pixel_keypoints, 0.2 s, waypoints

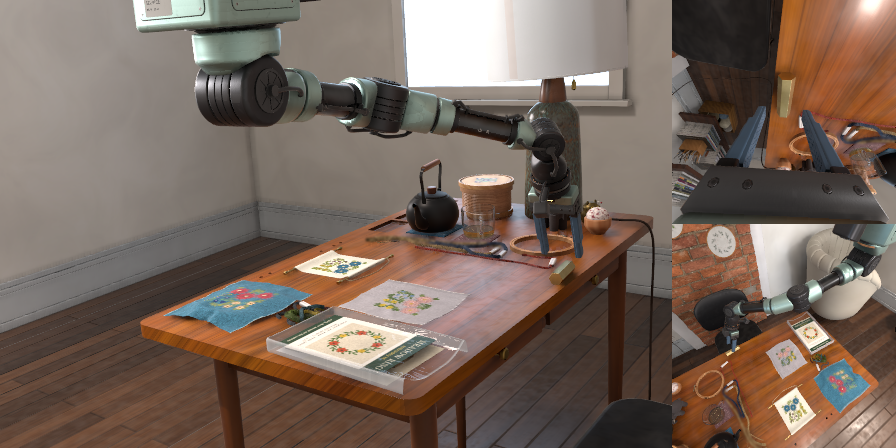R 427 47 1476, 28 79 54, -83 -9 55, 53. Camera 1254, -8 -96 -25

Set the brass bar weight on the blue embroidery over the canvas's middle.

R714460501742540501704534501
